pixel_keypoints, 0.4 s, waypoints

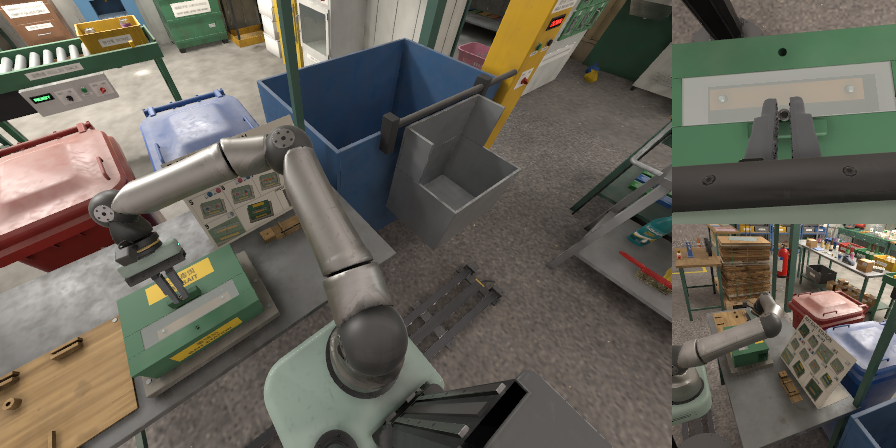R -361 164 582, 34 87 36, -82 47 -34, 9. Base. Camera 723, 0 -59 -80

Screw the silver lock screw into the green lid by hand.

R310550443348600495338609499
